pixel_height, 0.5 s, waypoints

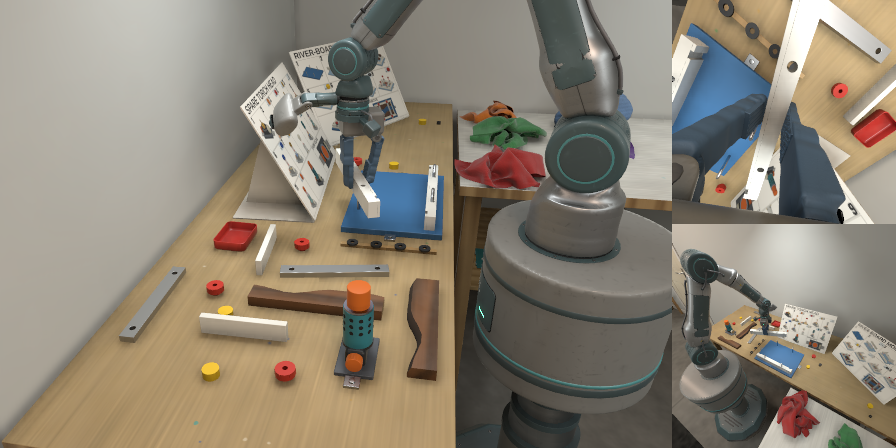R 31 469 1051, 0 100 -2, -98 -1 -21, 22. Base. Camera 598, 0 48 88, 100 0 0

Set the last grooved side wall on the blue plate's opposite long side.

R358155123501545499478 B500500500
